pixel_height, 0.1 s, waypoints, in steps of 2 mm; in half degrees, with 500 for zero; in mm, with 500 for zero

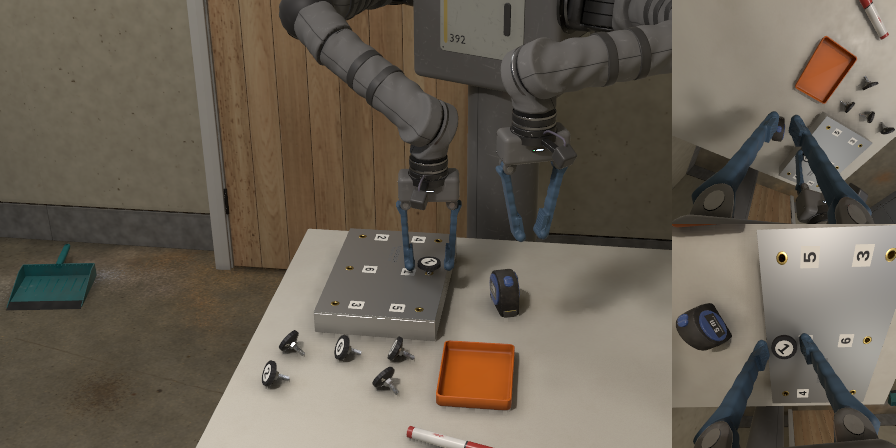R 118 909 1640, 0 100 -1, -100 0 7, 49. L 258 771 1472, 0 100 0, -99 0 -16, 18. Camera 1776, -2 45 89, 100 5 0

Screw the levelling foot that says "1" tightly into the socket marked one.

R428258434500499500500 L529228503501501501500
